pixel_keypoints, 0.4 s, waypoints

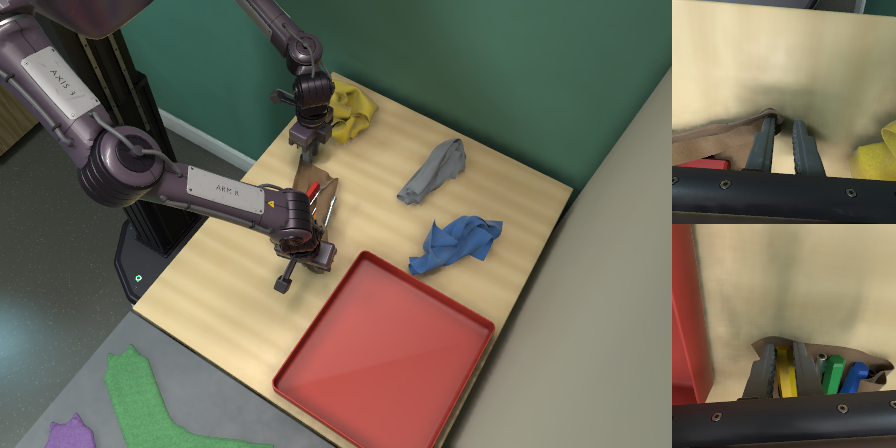R -50 82 1250, 9 32 94, -94 -28 18, 17. L -59 -164 1388, -5 52 85, 53 -70 47, 17. Base. Camera 1957, 2 -48 -88

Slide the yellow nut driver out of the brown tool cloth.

R467533500480559502471556499 L475340496480382498469402494 B500500500
